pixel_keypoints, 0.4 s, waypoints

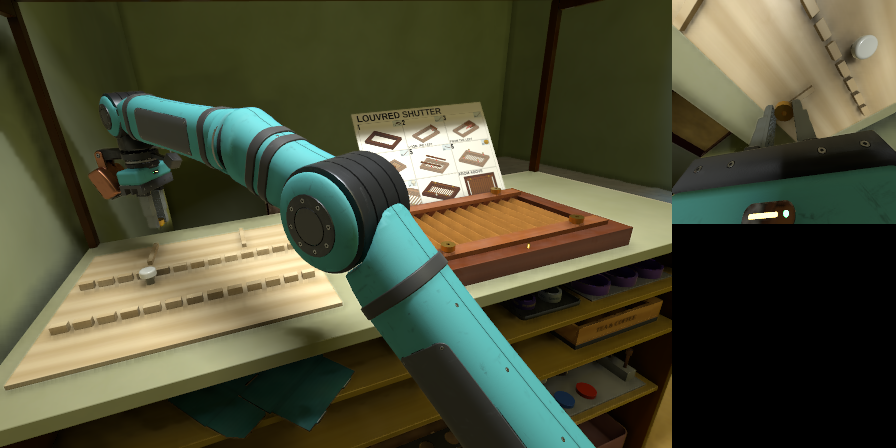R -393 -10 782, 7 93 37, -13 38 -92, 25. Base. Camera 346, -7 -93 -37

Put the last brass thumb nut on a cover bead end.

R388401508397480493398483522 B500500500
